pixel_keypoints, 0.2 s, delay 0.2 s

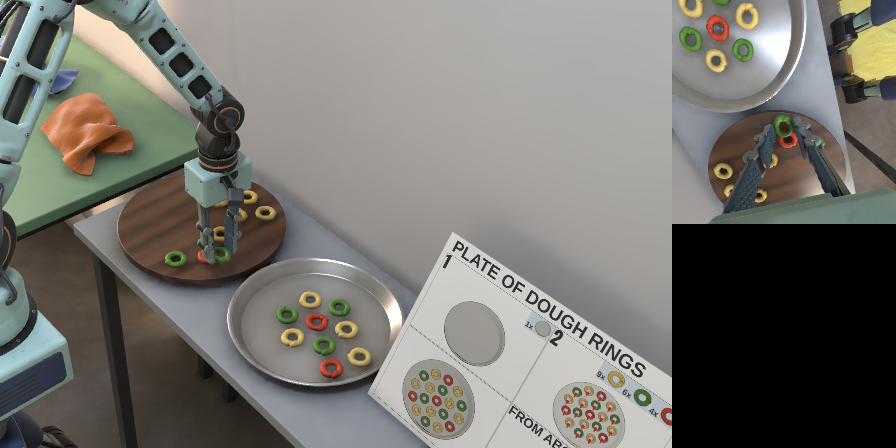R -204 38 1537, -7 77 64, -76 37 -54, 33. Base. Camera 1110, 6 -77 -64

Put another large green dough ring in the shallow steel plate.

R431476482440548483420567483 B500500500
